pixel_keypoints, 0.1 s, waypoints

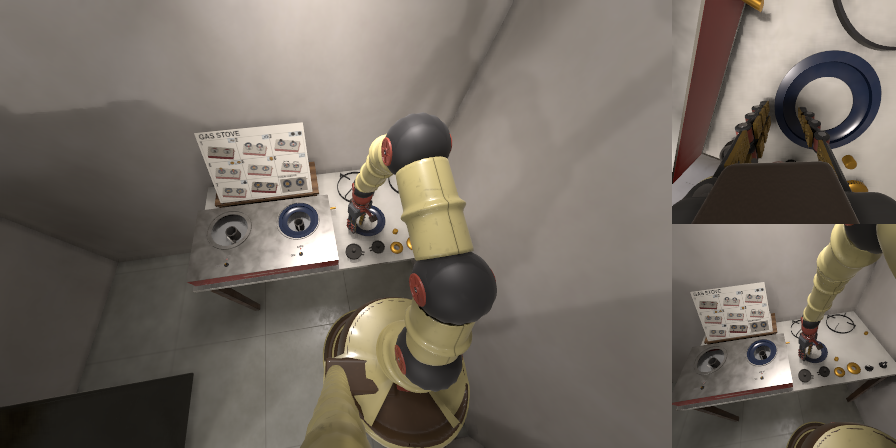R 94 4 1038, -2 49 87, 78 -53 32, 46. Base. Camera 956, 0 -48 -88

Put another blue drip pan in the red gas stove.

R522483526517505530522501517 B500500500
